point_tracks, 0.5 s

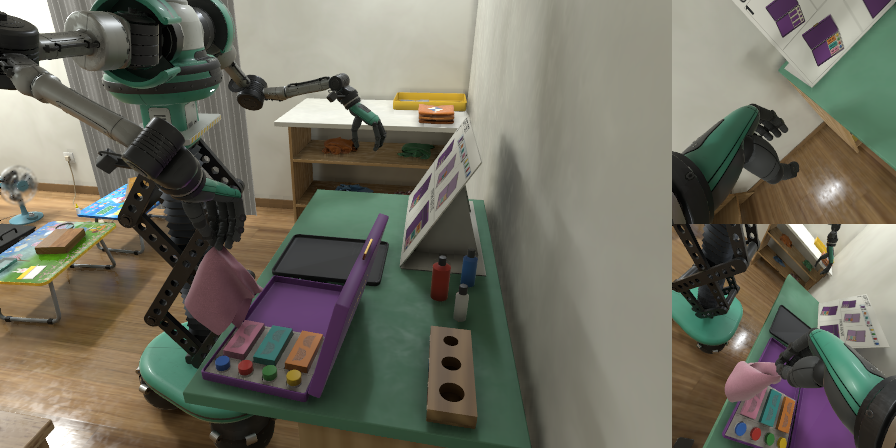R -206 30 760, 7 90 44, 29 -44 85, 0, tips 17 50 122, 21 58 127, 5 43 123, -12 47 122, -28 49 109. L 101 -261 1493, 1 89 46, -92 -18 36, 51, tips 14 -13 124, 21 -79 126, 4 -79 125, -12 -80 121, -27 -82 109. Base. Camera 1358, -2 -90 -45
0: (199.0, 173.9, 0.708)
1: (210.0, 243.7, 0.752)
2: (216.2, 238.1, 0.769)
3: (0.017, 0.050, 0.122)
4: (0.021, 0.058, 0.127)
5: (0.005, 0.043, 0.123)
6: (-0.012, 0.047, 0.122)
7: (-0.028, 0.049, 0.109)
10: (366.5, 108.2, 1.438)
11: (355.6, 143.3, 1.505)
12: (375.6, 145.8, 1.480)
13: (0.014, -0.013, 0.124)
14: (0.021, -0.079, 0.126)
15: (0.004, -0.079, 0.125)
16: (-0.012, -0.080, 0.121)
17: (-0.027, -0.082, 0.109)
base: (0.000, 0.000, 0.000)

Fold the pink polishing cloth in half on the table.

0: (199.2, 174.3, 0.706)
1: (210.1, 244.4, 0.749)
2: (216.3, 238.8, 0.766)
3: (0.016, 0.057, 0.119)
4: (0.020, 0.046, 0.123)
5: (0.004, 0.042, 0.122)
6: (-0.012, 0.048, 0.122)
7: (-0.028, 0.050, 0.109)
10: (366.5, 108.2, 1.438)
11: (355.5, 143.2, 1.506)
12: (375.6, 145.7, 1.480)
13: (0.014, -0.013, 0.125)
15: (0.004, -0.079, 0.126)
16: (-0.013, -0.080, 0.121)
